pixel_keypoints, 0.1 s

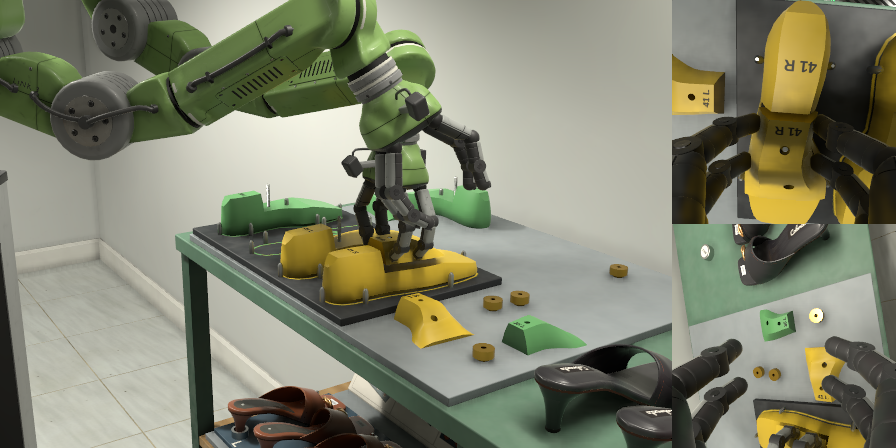R 132 -30 1026, 53 83 19, -80 56 -20, 67, tips 18 -41 147, 18 41 146, -18 41 147, -18 -41 147. L 80 31 1224, -3 97 26, -59 -23 78, 38, tips 19 29 146, 18 -25 146, -18 -34 146, -18 31 146. Base. Camera 474, 0 -96 -29

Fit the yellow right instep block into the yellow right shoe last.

R557333500636433500582489500i500500500m500500500r500500500 L558413502545532497564543507t500465484i499544475m499553474r499451474 B500500500
